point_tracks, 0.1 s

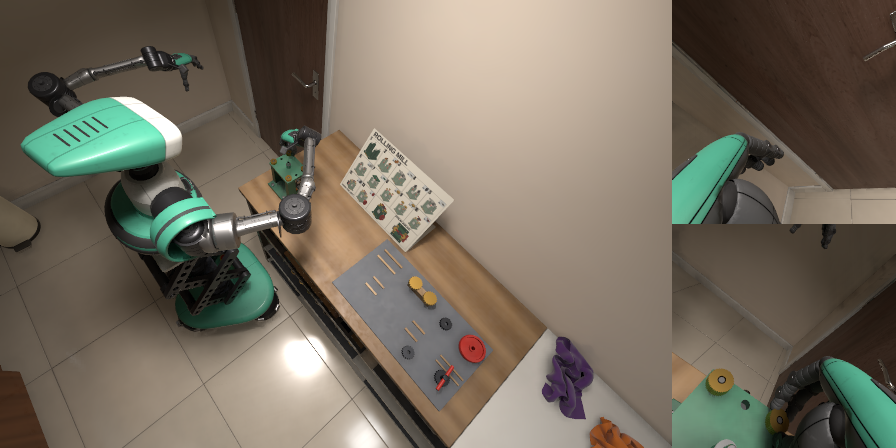R -194 -298 1310, -12 41 90, -64 -73 24, 14, tips 9 32 123, 25 61 125, 5 59 125, -10 43 56, -22 42 51. L -595 -612 1320, -1 28 96, -35 90 -26, 96, tips 15 12 123, 21 -106 124, 4 -106 125, -13 -107 122, -28 -104 102. Base. Camera 1187, 7 -46 -88
0: (287.9, 131.7, 1.201)
1: (290.7, 153.8, 1.306)
2: (285.8, 148.4, 1.314)
3: (0.009, 0.032, 0.123)
4: (0.025, 0.061, 0.125)
5: (0.005, 0.059, 0.125)
6: (-0.010, 0.043, 0.056)
7: (-0.022, 0.042, 0.051)
10: (179.2, 53.6, 1.205)
11: (186.0, 87.3, 1.305)
12: (199.0, 65.7, 1.335)
13: (0.015, 0.012, 0.123)
14: (0.021, -0.106, 0.124)
15: (0.004, -0.106, 0.125)
16: (-0.013, -0.107, 0.122)
17: (-0.028, -0.104, 0.102)
base: (0.000, 0.000, 0.000)

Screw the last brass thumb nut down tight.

0: (287.7, 132.3, 1.200)
1: (289.5, 153.4, 1.306)
2: (287.6, 149.6, 1.313)
3: (0.022, 0.060, 0.112)
4: (0.021, 0.046, 0.120)
5: (0.005, 0.044, 0.118)
6: (-0.010, 0.042, 0.056)
10: (179.0, 53.6, 1.204)
11: (185.9, 87.3, 1.304)
12: (198.9, 65.7, 1.334)
